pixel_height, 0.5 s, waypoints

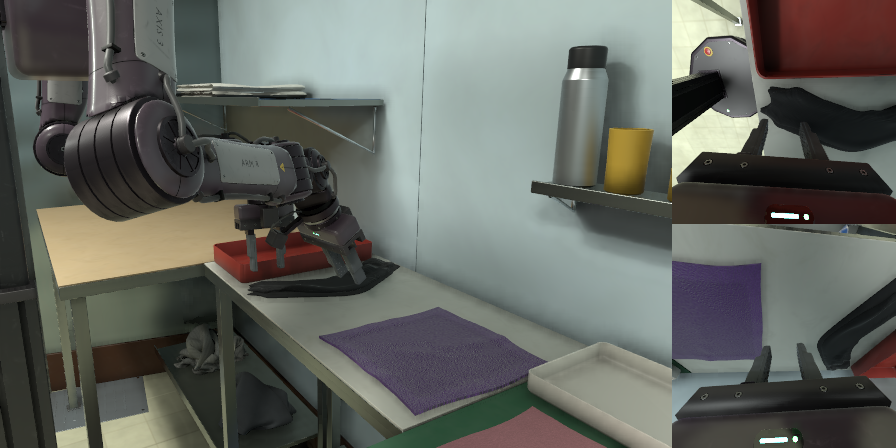R 24 295 865, 36 87 33, -65 -1 76, 36. L -137 327 1010, 5 99 -12, 91 1 42, 45. Base. Camera 388, 0 24 97, 100 0 0

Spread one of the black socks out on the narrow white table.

R336294086496517503500 L265268049498539498499 B500500500
